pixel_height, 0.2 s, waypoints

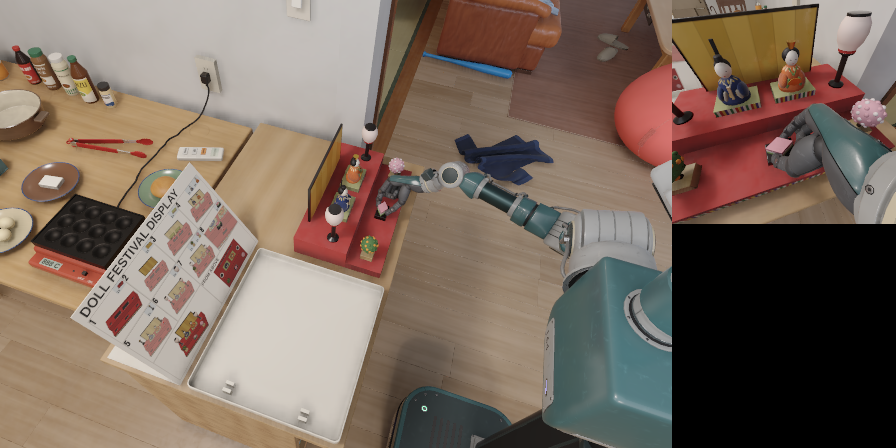R 188 952 762, -49 78 -40, -63 1 78, 13, tips 15 26 124, 15 64 126, 7 45 63, -10 42 56, -22 42 51. Base. Camera 1004, 4 81 59, 100 -5 0

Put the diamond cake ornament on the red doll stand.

R383206052500500500503t500498500i500502500m500500500r500500500l500500500 B500500500
